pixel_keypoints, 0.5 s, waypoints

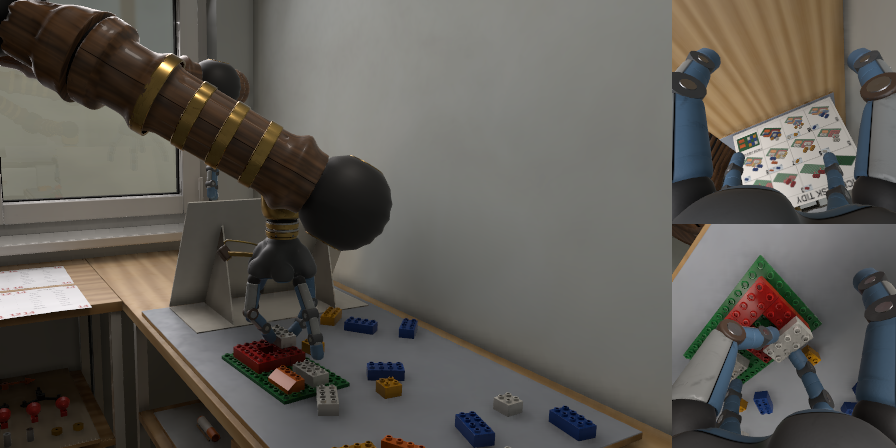R -101 200 1190, -2 98 17, 81 -8 59, 25, tips 0 -22 177, 115 0 177, 0 22 177, -116 0 177. L -257 -97 1745, 18 98 3, 59 -13 80, 195, tips 0 110 179, 110 0 179, 0 -110 179, -110 0 179. Base. Camera 469, 2 -98 -18

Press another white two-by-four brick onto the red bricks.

R446570501439667504452662497t500524484i500500500m500465477r499500499 L397380500431440500376451500 B500500500
